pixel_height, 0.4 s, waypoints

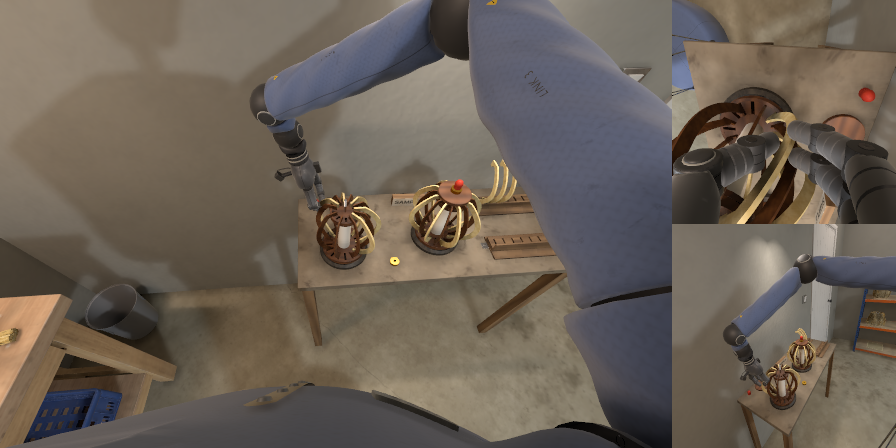R -62 691 606, 24 97 -6, -6 8 100, 8, tips 0 -16 176, 15 12 177, -15 16 178. Base. Head 8 53. Camera 866, 0 80 60, 100 0 0

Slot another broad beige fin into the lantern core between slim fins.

R310193193501498500501t500500500i500501501m500499501 B500500500
